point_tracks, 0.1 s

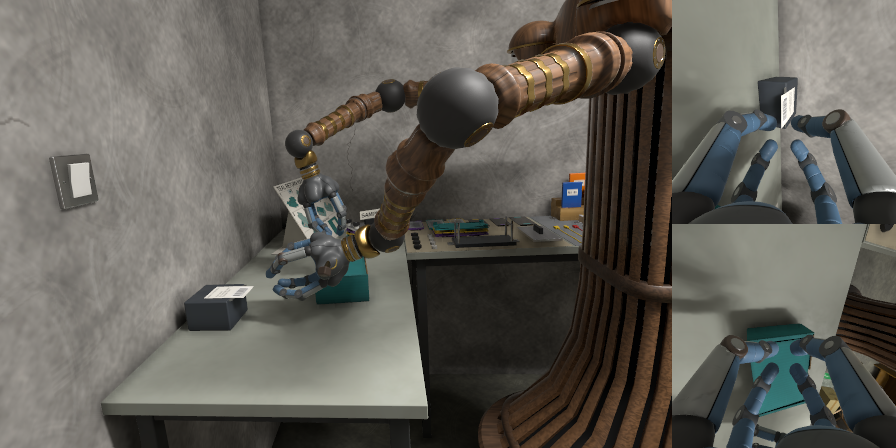R -8 21 1284, 36 91 19, 64 -9 -76, 31, tips 0 -25 178, 26 0 179, 0 26 178, -25 0 179. L -139 130 1009, -90 37 21, -38 -48 -79, 36, tips 0 28 179, 28 0 179, 0 -27 178, -28 0 179. Base. Camera 1236, -8 -97 -21
0: (318.1, 193.7, 1.261)
1: (327.2, 230.5, 1.303)
2: (337.7, 229.2, 1.264)
3: (0.000, -0.025, 0.178)
4: (0.026, 0.000, 0.179)
5: (0.000, 0.026, 0.178)
6: (-0.025, 0.000, 0.179)
10: (322.2, 258.9, 0.984)
11: (271.9, 272.1, 0.987)
12: (283.3, 280.8, 1.031)
13: (0.000, 0.028, 0.179)
14: (0.028, 0.000, 0.179)
15: (0.000, -0.027, 0.178)
16: (-0.028, 0.000, 0.179)
base: (0.000, 0.000, 0.000)

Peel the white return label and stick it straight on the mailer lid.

0: (318.0, 194.0, 1.261)
1: (329.4, 230.5, 1.294)
2: (335.2, 229.7, 1.273)
3: (0.000, -0.013, 0.172)
4: (0.008, 0.000, 0.170)
5: (0.000, 0.009, 0.169)
6: (-0.007, 0.000, 0.170)
10: (318.1, 266.4, 0.989)
11: (268.2, 279.4, 0.993)
12: (279.8, 287.9, 1.037)
13: (0.000, 0.029, 0.179)
14: (0.027, 0.000, 0.178)
15: (-0.001, -0.028, 0.179)
